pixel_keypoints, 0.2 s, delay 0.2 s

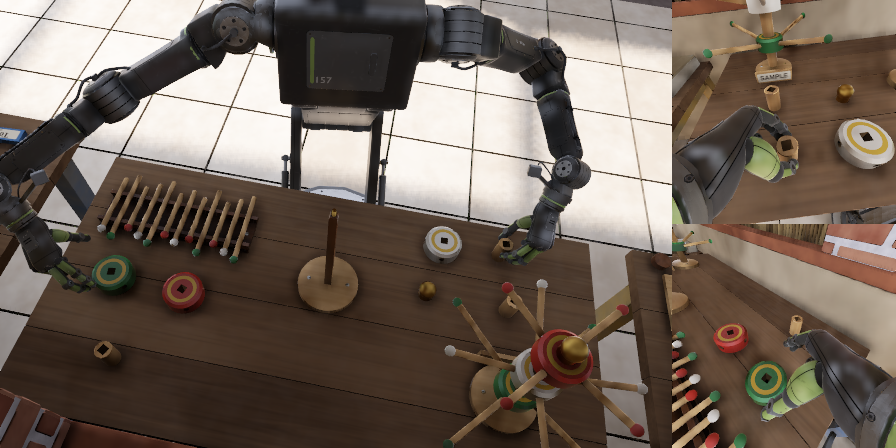R -532 79 1067, 45 34 83, 29 82 -50, 96, tips 15 -12 123, 23 106 124, 6 106 125, -10 40 66, -22 39 60. L 405 55 1193, -55 43 71, -1 -86 51, 34, tips 16 -21 124, 24 -69 126, 7 -70 125, -10 -40 66, -21 -39 59. Base. Camera 1073, 5 -52 -85

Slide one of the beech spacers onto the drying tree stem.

R198528500t500500500i499500500m500500500r500500500l500500500 L710501500666523496669543504t500491498i500506499m500505499r500500499l500499499 B500500500
